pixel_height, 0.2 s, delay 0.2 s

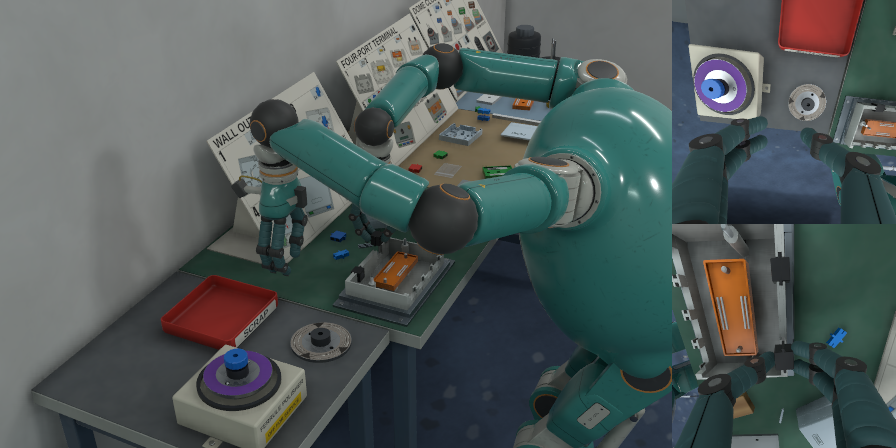R 36 878 1480, 0 100 1, -89 0 46, 16, tips 0 -17 145, 12 16 146, -12 16 146. L -118 733 1175, 0 100 0, 42 0 91, 36, tips 0 27 146, 12 -26 147, -12 -26 147. Base. Camera 955, -3 50 87, 100 5 0

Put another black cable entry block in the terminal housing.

R376234074500501500485t500508498i500494498m500493498 L286256222500500500501t500500500i500500500m500500500 B500500500
